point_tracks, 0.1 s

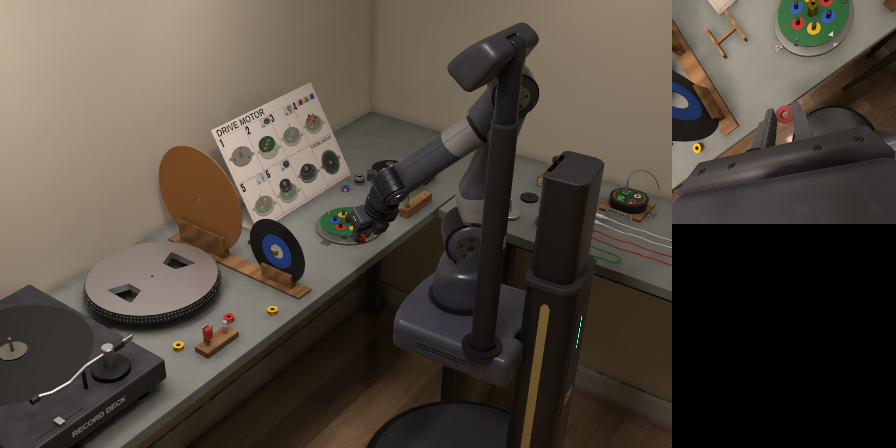R 61 25 2171, -28 49 82, 85 -27 46, 24. Base. Camera 1261, 0 -86 -51
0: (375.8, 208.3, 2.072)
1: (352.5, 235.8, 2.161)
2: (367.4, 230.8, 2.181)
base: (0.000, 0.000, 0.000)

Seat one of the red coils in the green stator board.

0: (377.2, 197.8, 2.116)
1: (358.2, 223.2, 2.212)
2: (371.2, 220.1, 2.225)
